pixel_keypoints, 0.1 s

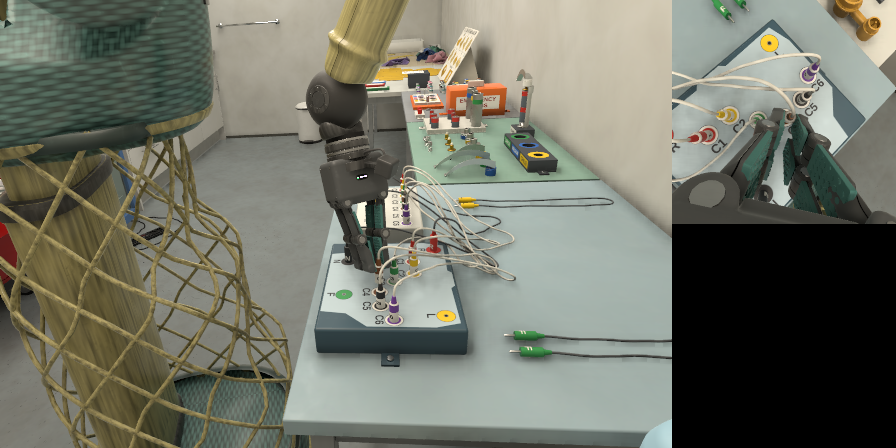R 51 48 663, 21 97 11, -91 24 -35, 11. Base. Camera 424, -7 -90 -43

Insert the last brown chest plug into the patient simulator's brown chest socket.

R516433503540550500528555506 B500500500
